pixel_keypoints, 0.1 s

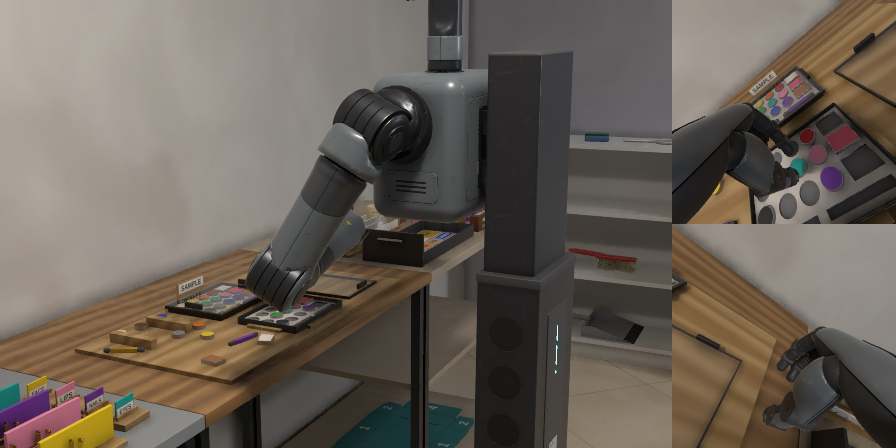R -3 3 2242, 1 98 22, -81 -12 57, 45, tips 17 13 124, 26 77 125, 6 72 125, -13 40 67. L -103 144 1921, 1 98 22, 88 9 -46, 7, tips 17 -30 124, 25 -63 125, 6 -44 75, -13 -41 66. Base. Camera 611, -1 -98 -21

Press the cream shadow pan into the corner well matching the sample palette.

R497429500505503502489499498t500509500i499487500m500494500r500500500 L426521491432605492424602490t500500500i500500500m500500500r500500500 B500500500
